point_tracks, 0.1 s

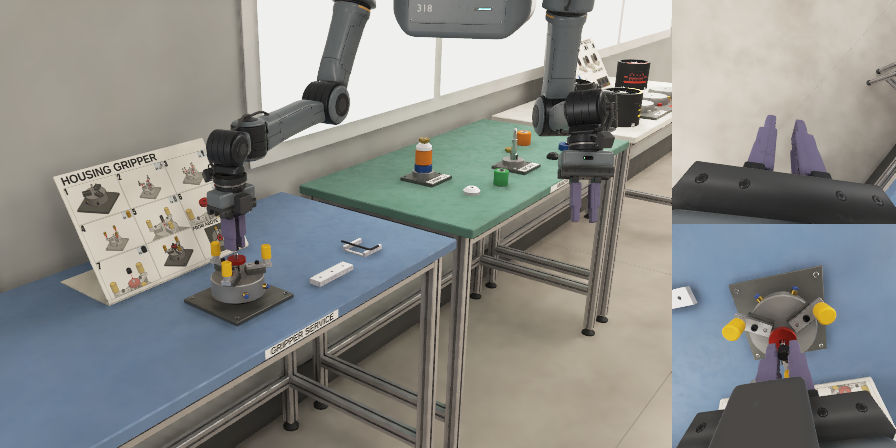R -215 40 1539, 2 93 36, -64 29 -71, 15. L 473 -15 1382, -4 100 -7, -99 -3 13, 22. Base. Camera 727, -1 -93 -36
0: (229.8, 188.0, 1.496)
1: (239.7, 239.2, 1.552)
2: (227.6, 244.2, 1.527)
10: (584.5, 152.7, 1.390)
11: (572.1, 214.6, 1.384)
12: (594.6, 215.4, 1.379)
base: (0.000, 0.000, 0.000)

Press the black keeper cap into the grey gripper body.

0: (230.1, 188.1, 1.497)
1: (237.5, 240.3, 1.547)
2: (230.4, 243.2, 1.533)
